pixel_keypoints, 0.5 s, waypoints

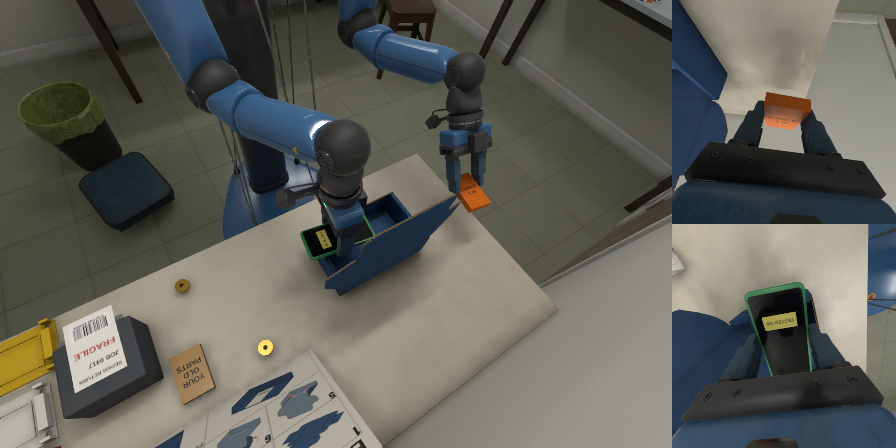R 1 19 618, -4 55 84, -38 -78 49, 66. L 288 -90 703, 18 89 41, 92 -30 24, 51. Base. Camera 1453, 6 -50 -87

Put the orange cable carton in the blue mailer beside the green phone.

R539467603540536602519493582 L595345495612419500590434498 B500501500
